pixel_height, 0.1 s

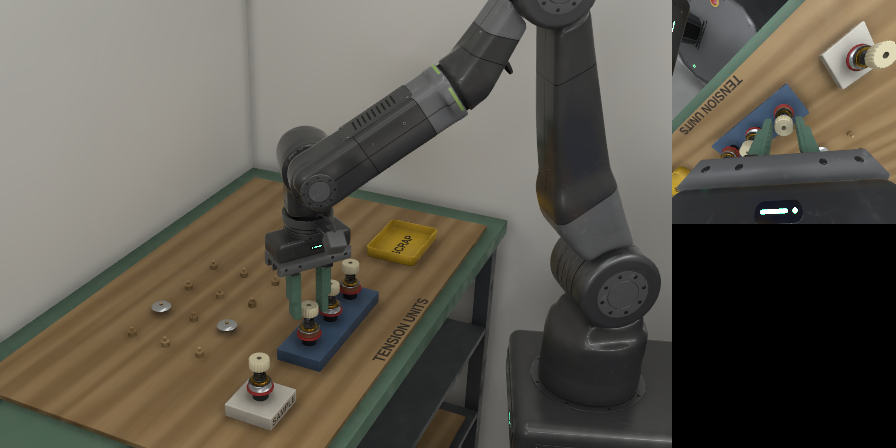R -36 688 1091, 0 100 0, -86 0 -50, 32. Camera 780, 0 46 89, 100 0 0

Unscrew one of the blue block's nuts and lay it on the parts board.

R308304092499559500500
